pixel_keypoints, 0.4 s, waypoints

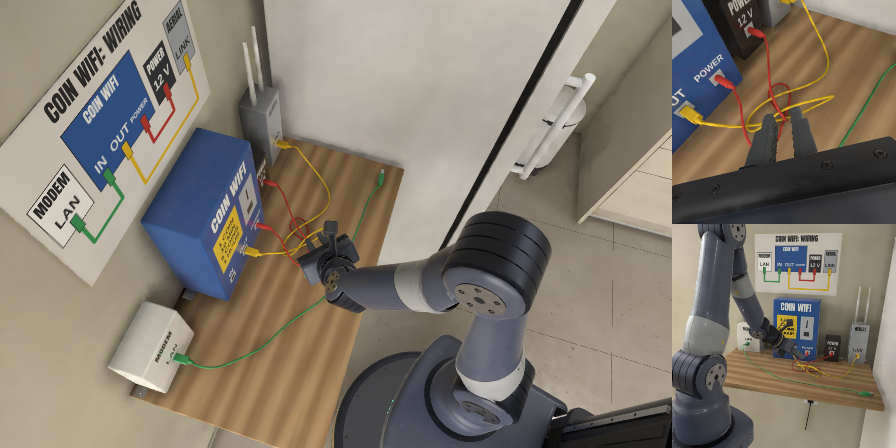R -44 37 1006, -31 -34 89, 88 -46 13, 18. Camera 988, 4 -49 -87

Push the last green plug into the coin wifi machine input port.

R526494581516466580531460572
